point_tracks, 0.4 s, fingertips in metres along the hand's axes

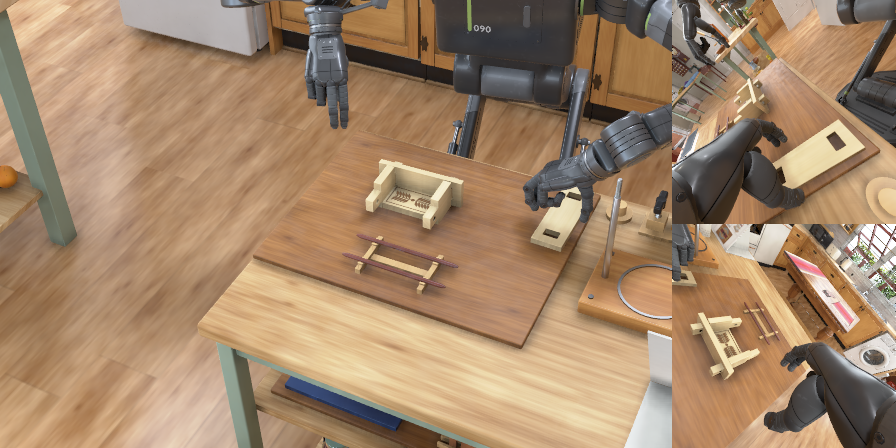R 5 -215 1862, 6 75 66, 2 66 -75, 72, tips 15 3 124, 24 90 125, 6 90 126, -10 40 66, -21 39 60. L 404 -27 1806, 6 75 66, 86 30 -42, 73, tips 15 -2 124, 23 -90 125, 6 -91 125, -10 -41 66, -22 -40 59. Base. Camera 1251, -6 -75 -66
0: (333.9, 51.6, 1.782)
1: (337.3, 93.2, 1.896)
2: (338.3, 121.7, 1.827)
3 thumb: (0.015, 0.003, 0.124)
4 index: (0.024, 0.090, 0.125)
5 middle: (0.006, 0.090, 0.126)
6 ring: (-0.010, 0.040, 0.066)
7 little: (-0.021, 0.039, 0.060)
10: (565.1, 155.0, 1.727)
11: (584.1, 215.4, 1.787)
12: (534.8, 200.5, 1.826)
13 thumb: (0.015, -0.002, 0.124)
14 index: (0.023, -0.090, 0.125)
15 middle: (0.006, -0.091, 0.125)
16 ring: (-0.010, -0.041, 0.066)
17 little: (-0.022, -0.040, 0.059)
base: (0.000, 0.000, 0.000)

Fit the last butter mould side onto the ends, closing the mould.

0: (333.7, 51.7, 1.782)
1: (337.2, 93.3, 1.896)
2: (338.2, 121.8, 1.827)
5 middle: (0.006, 0.091, 0.126)
10: (563.2, 167.4, 1.745)
11: (577.8, 225.3, 1.808)
12: (538.1, 213.0, 1.841)
13 thumb: (0.015, -0.011, 0.125)
14 index: (0.023, -0.085, 0.125)
15 middle: (0.006, -0.087, 0.125)
16 ring: (-0.010, -0.041, 0.065)
17 little: (-0.021, -0.040, 0.059)
